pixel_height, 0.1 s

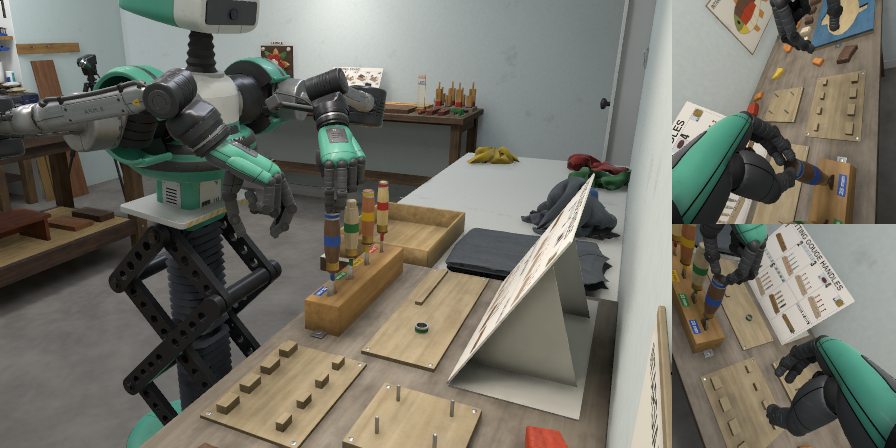R -115 270 794, 0 100 0, 99 0 14, 34, tips 15 22 125, 24 71 126, 6 71 126, -10 41 66, -21 39 59. L -9 290 978, 0 100 0, -23 0 97, 7, tips 16 -38 123, 23 -59 124, 6 -61 125, -10 -40 65, -21 -39 58. Base. Camera 524, 0 32 95, 100 0 0

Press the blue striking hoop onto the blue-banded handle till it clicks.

R257226255500500500499t500500500i500500500m500500500r500500500l500500500 L331203235500500500507t499506502i500497501m500499501r500500501l500500501
